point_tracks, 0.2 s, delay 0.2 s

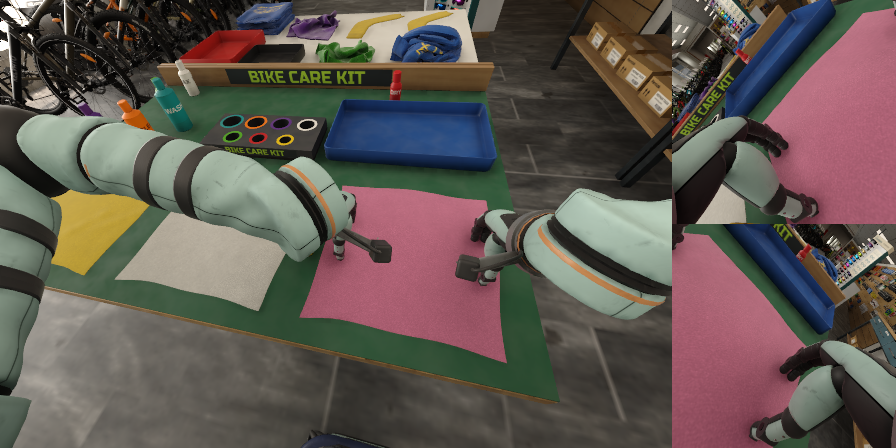R 213 47 380, 9 61 79, 21 -78 58, 60, tips 13 3 105, 18 75 105, 3 76 105. L 14 18 424, 9 60 79, -21 79 -58, 60, tips 13 -3 105, 18 -76 105, 3 -75 105. Base. Camera 359, -9 -61 -79
0: (519.6, 199.8, 0.285)
1: (483.9, 280.2, 0.357)
2: (477.8, 233.4, 0.403)
3: (0.013, 0.003, 0.105)
4: (0.018, 0.075, 0.105)
5: (0.003, 0.076, 0.105)
10: (337.9, 180.3, 0.329)
11: (338.6, 255.2, 0.401)
12: (348.1, 215.3, 0.447)
13: (0.013, -0.003, 0.105)
14: (0.018, -0.076, 0.105)
15: (0.003, -0.075, 0.105)
base: (0.000, 0.000, 0.000)

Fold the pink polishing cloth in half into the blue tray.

0: (518.3, 200.9, 0.288)
1: (482.9, 278.1, 0.361)
2: (477.4, 236.3, 0.403)
3: (0.013, 0.009, 0.105)
4: (0.018, 0.070, 0.105)
5: (0.004, 0.073, 0.106)
10: (337.9, 182.1, 0.332)
11: (339.1, 254.1, 0.406)
12: (347.5, 218.9, 0.447)
13: (0.013, -0.010, 0.105)
14: (0.018, -0.072, 0.105)
15: (0.003, -0.073, 0.105)
